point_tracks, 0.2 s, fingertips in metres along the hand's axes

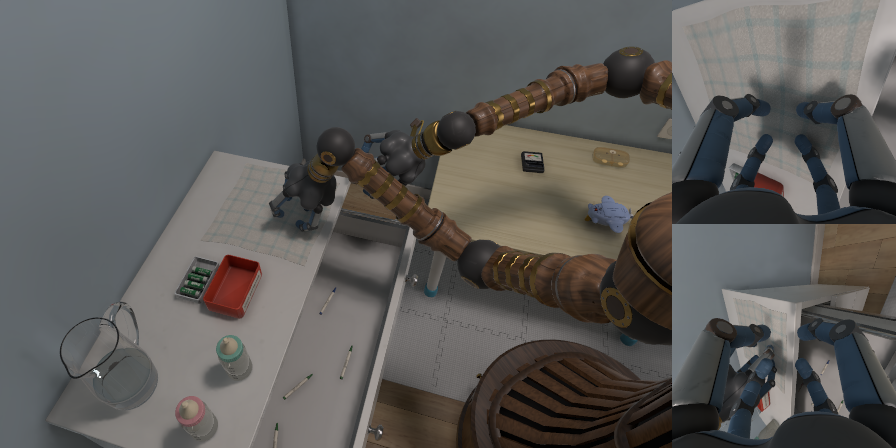R 74 -128 1260, -67 27 70, 28 95 -10, 59, tips 0 -40 179, 40 0 178, 0 39 178, -39 0 178. L -106 -38 1266, -37 44 81, 84 -21 50, 57, tips 0 38 178, 40 0 179, 0 -39 179, -39 -1 178. Camera 1209, -2 -60 -80
0: (398.9, 156.5, 1.176)
1: (359.2, 158.9, 1.263)
2: (368.1, 188.0, 1.256)
3 thumb: (0.000, -0.040, 0.179)
4 index: (0.040, 0.000, 0.178)
5 middle: (0.000, 0.039, 0.178)
6 ring: (-0.039, 0.000, 0.178)
10: (309.3, 184.7, 1.168)
11: (306.9, 205.3, 1.286)
12: (280.6, 211.3, 1.247)
13 thumb: (0.000, 0.038, 0.178)
14 index: (0.040, 0.000, 0.179)
15 middle: (0.000, -0.039, 0.179)
16 ring: (-0.039, -0.001, 0.178)

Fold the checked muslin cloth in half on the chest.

0: (398.6, 156.6, 1.176)
1: (359.0, 159.1, 1.264)
2: (367.9, 188.2, 1.256)
3 thumb: (0.000, -0.039, 0.178)
4 index: (0.040, 0.000, 0.179)
5 middle: (0.000, 0.040, 0.179)
6 ring: (-0.040, 0.000, 0.179)
10: (312.2, 186.5, 1.169)
11: (309.5, 206.9, 1.287)
12: (282.3, 213.2, 1.246)
13 thumb: (0.000, 0.041, 0.179)
15 middle: (0.000, -0.040, 0.179)
16 ring: (-0.040, 0.000, 0.179)
